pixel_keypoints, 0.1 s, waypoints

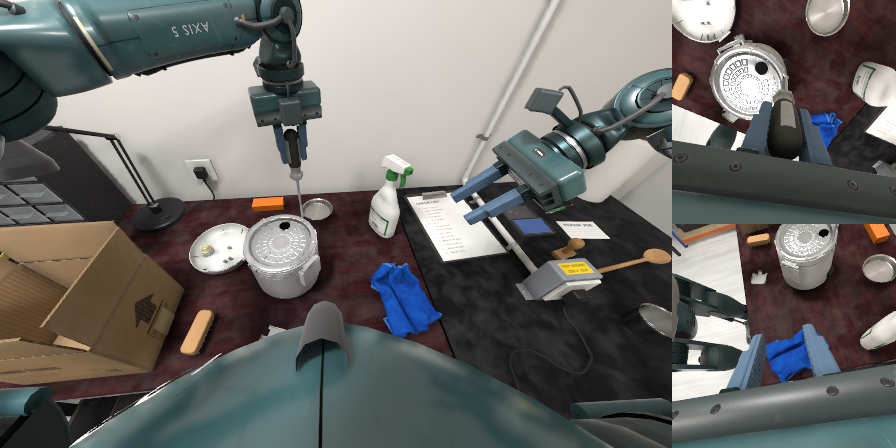R 212 -30 364, -71 51 49, -5 -74 68, 42. L -85 -140 450, -1 67 74, 94 -26 24, 28. Base. Head -2 47. Camera 576, 0 -68 -74

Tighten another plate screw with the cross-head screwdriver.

R716398502638490501621451501 L446293495459390498454397496 B500500500 E499500
